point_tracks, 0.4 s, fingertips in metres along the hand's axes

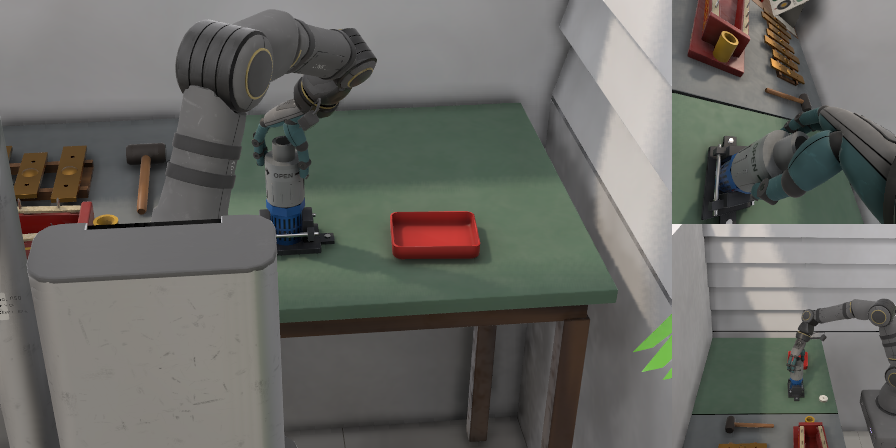R -77 -88 1636, 1 85 53, -82 -30 49, 62, tips 14 2 105, 20 76 105, 5 76 106. Base. Camera 935, -1 -85 -53
0: (279.1, 87.9, 1.572)
1: (304.9, 170.4, 1.615)
2: (260.5, 155.3, 1.656)
3 thumb: (0.014, 0.002, 0.105)
4 index: (0.020, 0.076, 0.105)
5 middle: (0.005, 0.076, 0.106)
base: (0.000, 0.000, 0.000)

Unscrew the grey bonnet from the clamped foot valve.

0: (280.2, 88.1, 1.571)
1: (281.3, 176.8, 1.600)
2: (284.3, 150.0, 1.669)
3 thumb: (0.013, 0.002, 0.105)
